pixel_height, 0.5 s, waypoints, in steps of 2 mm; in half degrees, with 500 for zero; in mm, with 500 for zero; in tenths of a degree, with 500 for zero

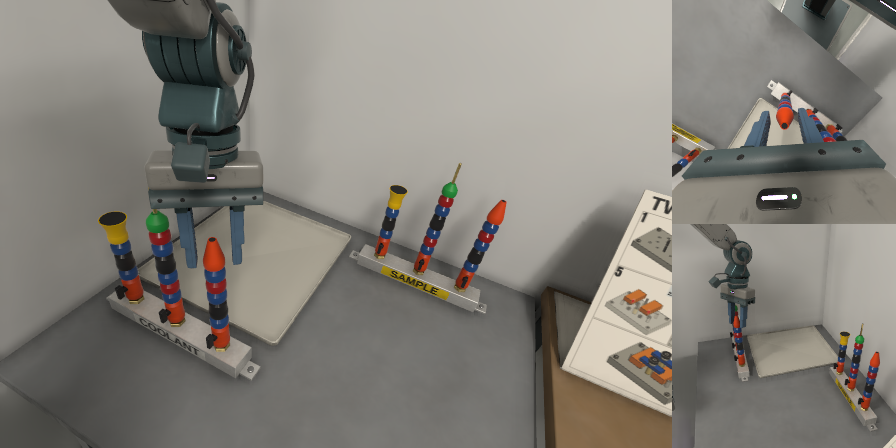R -104 302 318, 5 99 -15, -97 1 -26, 40. Base. Camera 1335, 8 60 80, 99 -14 0

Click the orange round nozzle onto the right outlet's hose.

R199223541501505500500 B500500500
